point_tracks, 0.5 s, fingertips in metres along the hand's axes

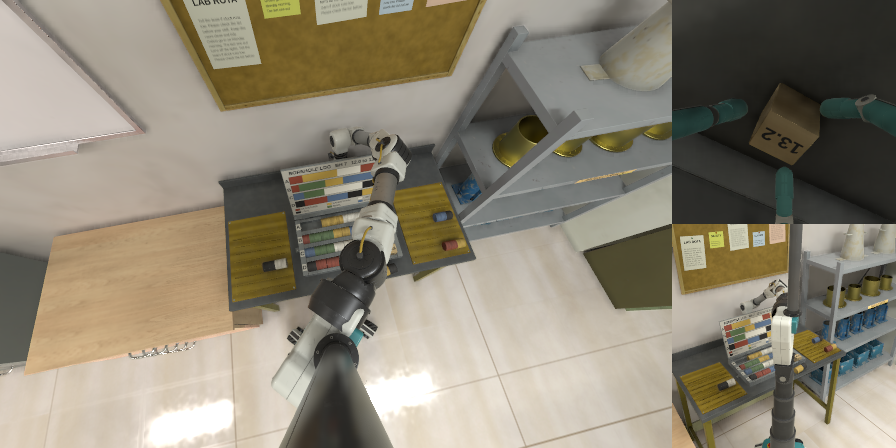R 33 -176 1306, 6 65 76, 99 -15 5, 67, tips 0 -40 200, 34 20 199, -35 20 199. Base. Head -57 68. Camera 1182, 0 -37 -93
0: (340.3, 170.3, 1.215)
1: (333.0, 190.2, 1.304)
2: (349.6, 187.8, 1.309)
3 thumb: (0.000, -0.040, 0.200)
4 index: (0.034, 0.020, 0.199)
5 middle: (-0.035, 0.020, 0.199)
base: (0.000, 0.000, 0.000)
head: (-0.992, 1.185)

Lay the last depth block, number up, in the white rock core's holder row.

0: (340.5, 171.8, 1.222)
1: (333.9, 191.4, 1.311)
2: (348.9, 189.2, 1.315)
3 thumb: (0.000, -0.034, 0.200)
4 index: (0.029, 0.017, 0.199)
5 middle: (-0.031, 0.017, 0.199)
